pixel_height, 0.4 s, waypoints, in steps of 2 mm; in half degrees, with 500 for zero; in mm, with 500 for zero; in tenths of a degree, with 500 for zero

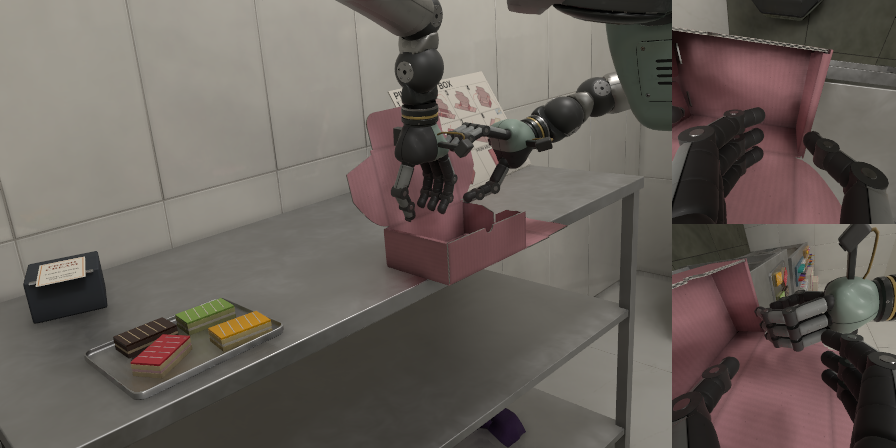R 204 256 1112, -89 25 -39, -23 -97 -11, 83, tips 0 -56 145, 23 45 147, 0 46 147, -23 47 147. L 116 299 1044, -4 99 11, -74 5 -68, 40, tips 0 29 145, 23 -27 146, 0 -28 147, -23 -28 147. Base. Camera 1214, -3 29 96, 99 10 0

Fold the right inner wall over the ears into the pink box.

R509166473501496498474t500514500i500488500m500489500r500483500 L424202456505507501499t500500500i500500500m500500499r500501499 B500500500
